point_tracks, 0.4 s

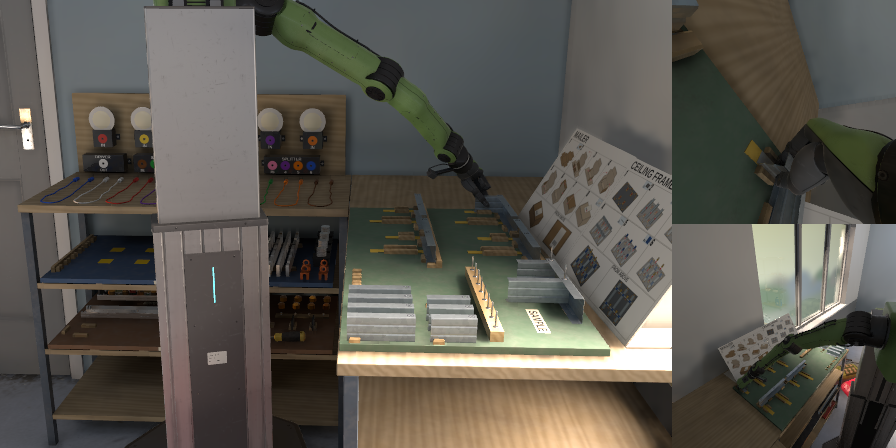R 428 -61 2120, 56 83 3, 23 -19 95, 0, tips 13 39 124, 23 50 126, 5 52 125, -10 43 56. Base. Camera 579, 0 -96 -28
0: (460.9, 167.1, 2.116)
1: (484.1, 202.4, 2.110)
2: (484.3, 201.2, 2.129)
3: (0.013, 0.039, 0.124)
4: (0.023, 0.050, 0.126)
5: (0.005, 0.052, 0.125)
6: (-0.010, 0.043, 0.056)
base: (0.000, 0.000, 0.000)

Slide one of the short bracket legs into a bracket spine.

0: (460.8, 167.0, 2.116)
1: (483.9, 202.5, 2.107)
2: (484.2, 200.8, 2.134)
3: (0.014, 0.032, 0.124)
4: (0.023, 0.060, 0.126)
5: (0.005, 0.059, 0.125)
6: (-0.010, 0.043, 0.057)
